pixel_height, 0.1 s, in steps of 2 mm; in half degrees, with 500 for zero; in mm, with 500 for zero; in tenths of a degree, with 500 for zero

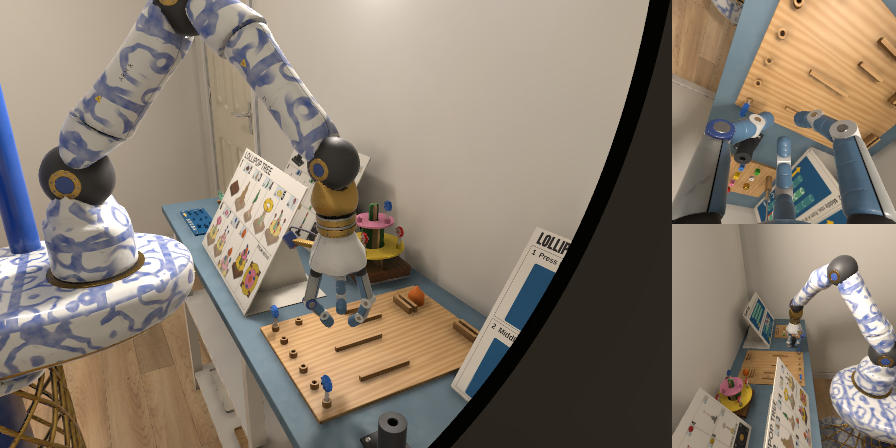R 9 411 643, 5 100 3, 88 -6 47, 28, tips 0 -22 146, 19 11 147, -19 11 146. Base. Camera 1345, 0 37 93, 100 0 0

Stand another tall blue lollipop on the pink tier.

R330344455500500499501t500500500i500500500m501500500 B500500500
